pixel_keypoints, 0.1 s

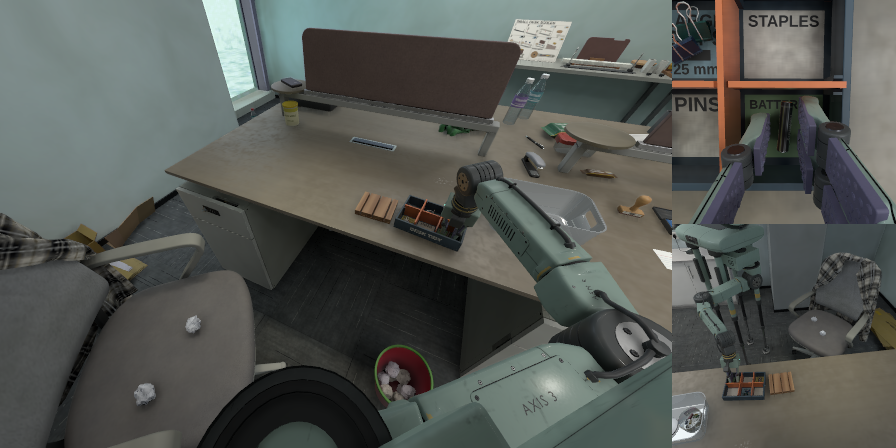R 350 22 740, 14 50 85, 86 37 -36, 21. Base. Camera 1332, 0 -70 -72

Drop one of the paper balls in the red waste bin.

R628465468 B500500500
